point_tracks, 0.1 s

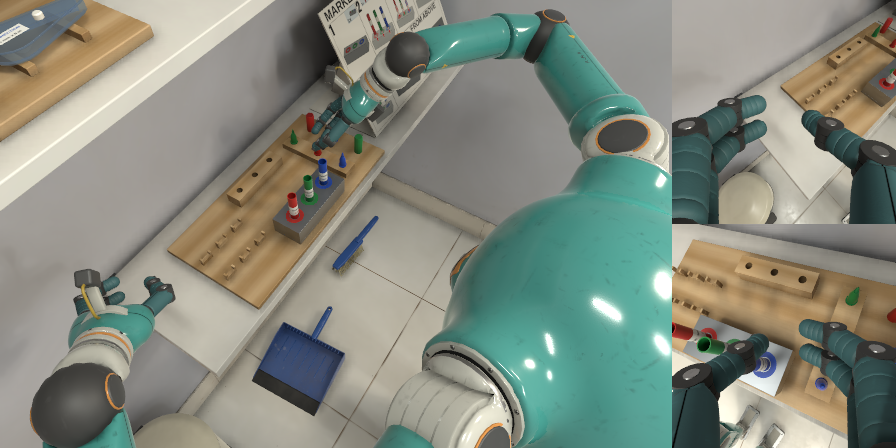R -30 -169 922, -63 47 62, 14 -71 69, 25, tips 0 -22 146, 12 20 147, -12 20 147. L -276 87 637, -20 -32 93, 97 -20 14, 29, tips 0 24 145, 12 -23 146, -12 -22 146. Base. Camera 790, -2 -57 -82
0: (360.3, 97.9, 0.848)
1: (317.5, 143.5, 0.906)
2: (321.3, 130.1, 0.937)
3: (0.000, -0.022, 0.146)
4: (0.012, 0.020, 0.147)
5: (-0.012, 0.020, 0.147)
10: (109.4, 334.9, 0.526)
11: (149.5, 283.4, 0.641)
12: (112.4, 291.3, 0.634)
13: (0.000, 0.024, 0.145)
14: (0.012, -0.023, 0.146)
15: (-0.012, -0.022, 0.146)
base: (0.000, 0.000, 0.000)

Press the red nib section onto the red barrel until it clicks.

0: (345.1, 91.6, 0.847)
1: (314.4, 140.9, 0.924)
2: (322.5, 128.1, 0.953)
3: (0.000, -0.021, 0.146)
5: (-0.012, 0.021, 0.147)
10: (109.4, 335.1, 0.526)
11: (149.6, 283.4, 0.641)
12: (112.3, 291.4, 0.634)
